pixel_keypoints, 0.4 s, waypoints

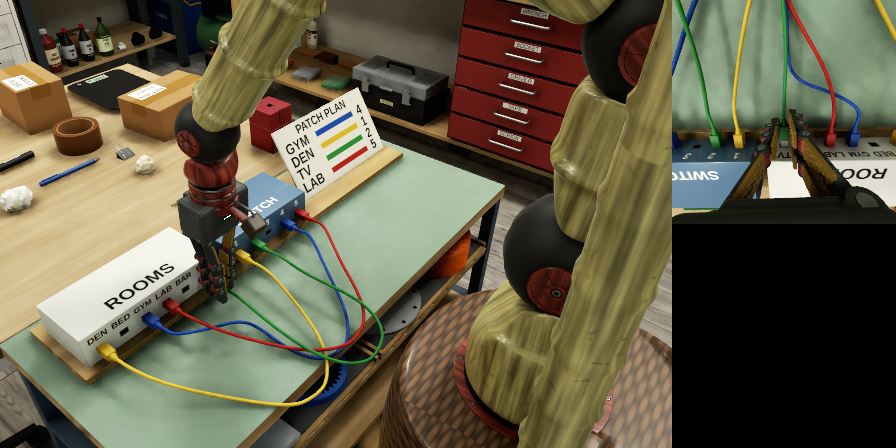R -181 93 915, -7 76 64, -60 48 -64, 13. Base. Camera 670, 0 -80 -60

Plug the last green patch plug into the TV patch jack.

R377497505386578500377589509 B500500500
